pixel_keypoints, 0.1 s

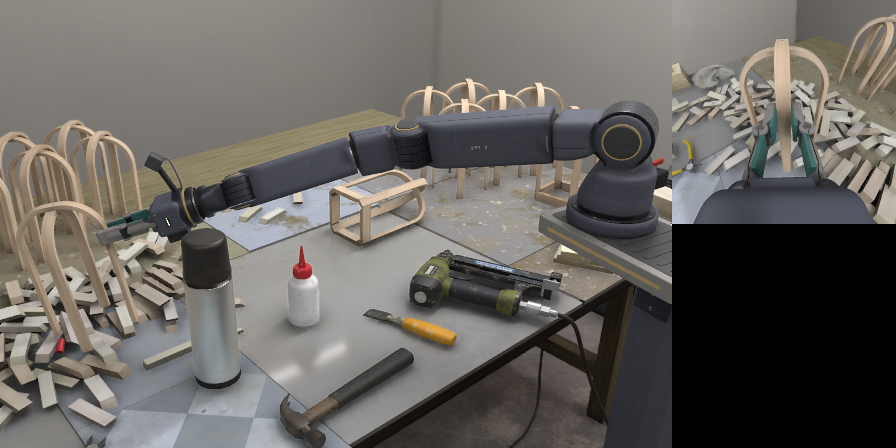R -379 14 1157, -95 30 5, -9 -43 90, 16. Camera 736, -1 -90 -44

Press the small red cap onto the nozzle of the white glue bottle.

R343477501275513507277505495
